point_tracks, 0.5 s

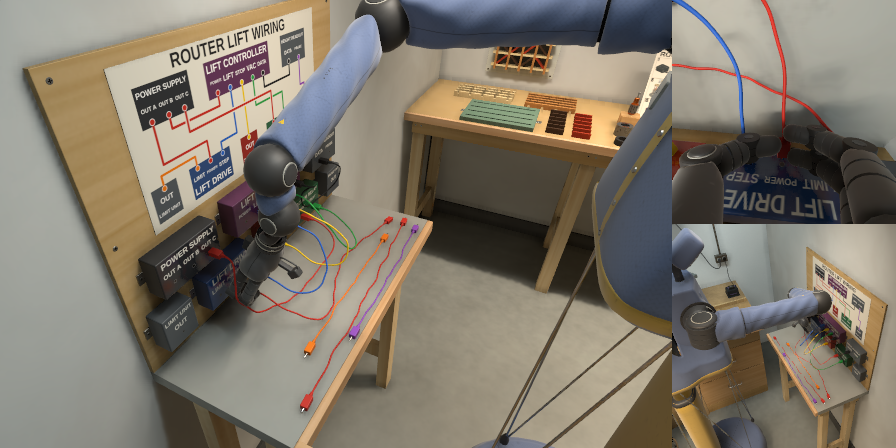R -192 146 967, -33 61 72, -46 56 -69, 4, tips 0 -15 159, 15 8 162, -15 15 162. Base. Camera 768, 0 -81 -58
0: (261.8, 258.2, 0.881)
1: (253.9, 283.9, 0.975)
2: (247.5, 290.9, 0.958)
3: (0.000, -0.015, 0.159)
4: (0.015, 0.008, 0.162)
5: (-0.015, 0.015, 0.162)
base: (0.000, 0.000, 0.000)

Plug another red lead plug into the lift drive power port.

0: (262.3, 260.2, 0.879)
1: (253.5, 283.8, 0.975)
2: (248.1, 289.9, 0.961)
3: (0.000, 0.005, 0.145)
4: (0.015, -0.011, 0.149)
5: (-0.015, -0.005, 0.150)
